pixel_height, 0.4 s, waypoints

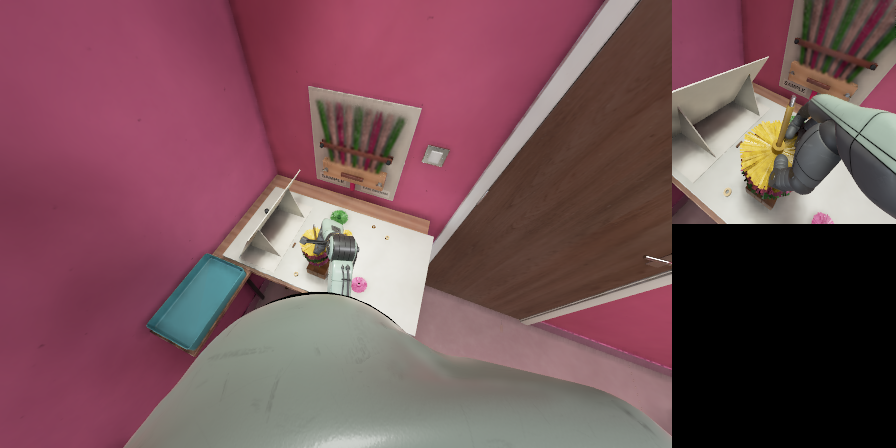R -66 734 433, -39 92 8, 20 0 98, 18, tips 22 30 129, 23 81 130, 8 52 88, -14 48 78. Base. Head -14 55. Camera 998, 0 82 57, 100 0 0

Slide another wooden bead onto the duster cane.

R333241261499482495499t500500500i500501500m500500501r500500501 B500500500 E500500
